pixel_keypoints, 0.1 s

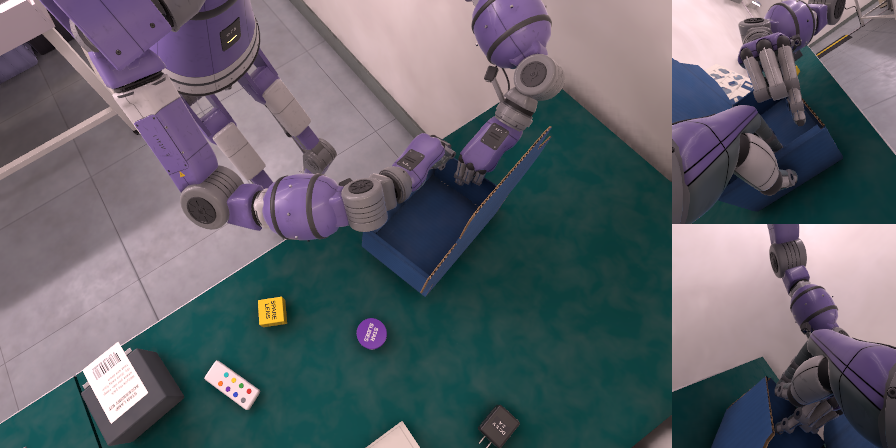R 204 -123 831, 65 4 76, 38 -89 -27, 0, tips 16 47 123, 16 56 127, 6 44 69, -10 41 62. L 260 -93 856, -3 51 86, 68 -62 39, 3, tips 16 -33 124, 16 -57 124, 6 -46 61, -10 -43 55. Base. Camera 830, -10 -38 -92

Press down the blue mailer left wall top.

R567374484594410488603389484t499478501i499512500m500499505r500500504 L644372501628427501624435504t499497499i500499500m500502501r500500500 B500500500
